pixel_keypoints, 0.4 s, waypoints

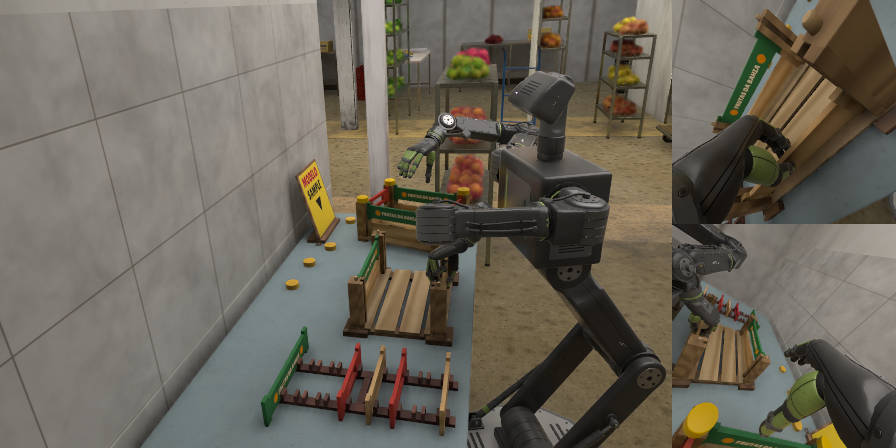R 270 -153 1686, -21 97 8, -66 -8 -75, 96, tips 15 -12 123, 21 106 124, 4 106 125, -13 107 122, -28 104 102. L 299 168 1445, -2 100 8, 95 4 -30, 7, tips 16 -35 125, 24 -57 125, 7 -57 126, -10 -43 56, -22 -42 51. Base. Camera 804, -7 -92 -39

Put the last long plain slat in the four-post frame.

R589375500 L606495484613561482596559486t499510499i500489500m500488499r500502505l501503504 B500500500
